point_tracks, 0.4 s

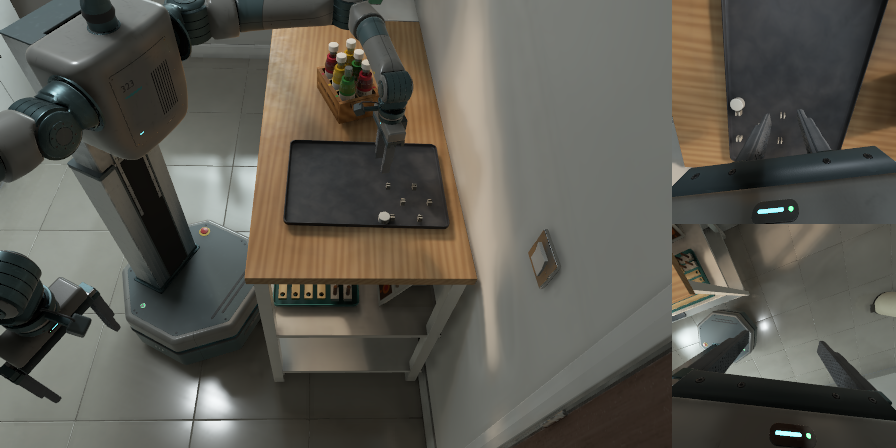R -432 229 794, -4 59 80, -45 71 -54, 128. L 133 -179 1332, -4 59 81, -24 -79 56, 49. Base. Camera 1941, 4 -59 -80
0: (50.1, 328.3, 0.698)
1: (112.6, 321.3, 0.834)
2: (48.1, 396.7, 0.754)
10: (386.8, 129.1, 1.235)
11: (377.8, 152.1, 1.352)
12: (385.0, 169.3, 1.313)
base: (0.000, 0.000, 0.000)

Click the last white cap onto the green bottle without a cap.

0: (49.9, 328.6, 0.698)
1: (112.5, 321.6, 0.834)
2: (48.1, 397.0, 0.754)
10: (390.1, 168.9, 1.216)
11: (381.0, 189.0, 1.332)
12: (388.1, 207.5, 1.293)
